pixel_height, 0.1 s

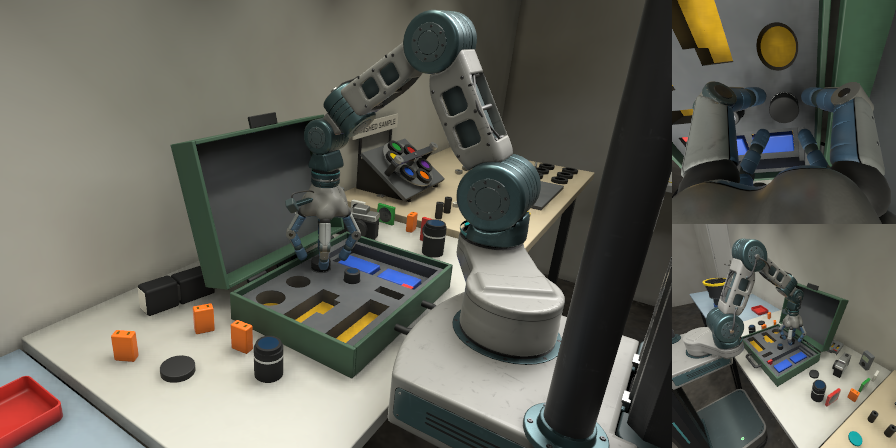R -10 482 1006, 0 100 0, -5 0 100, 69, tips 0 -44 157, 44 0 158, 0 44 158, -44 0 158. Base. Camera 563, 1 38 93, 100 -4 0

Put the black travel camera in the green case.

R329244094500512500501t500499500i501500500m500501500r499500500 B500500500
